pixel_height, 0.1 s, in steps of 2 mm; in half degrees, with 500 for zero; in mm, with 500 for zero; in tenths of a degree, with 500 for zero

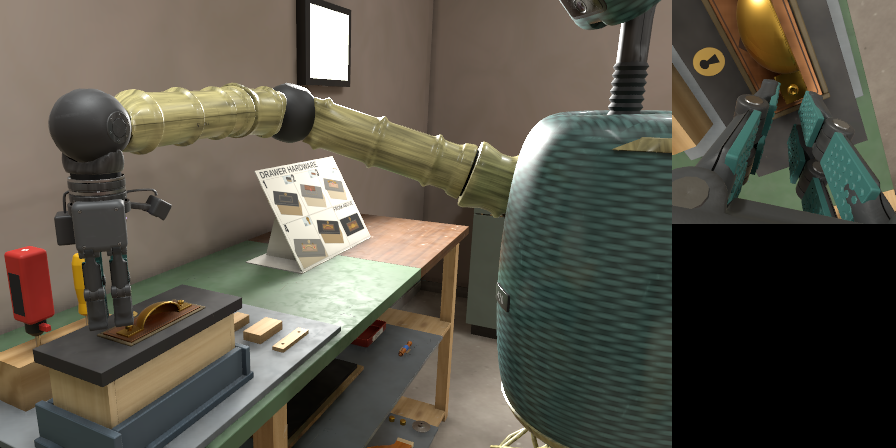R -287 266 616, 0 100 1, 38 1 -93, 20. Base. Camera 1257, 0 24 97, 100 -1 0

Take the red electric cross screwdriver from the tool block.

R101284511496508506538 B500500500
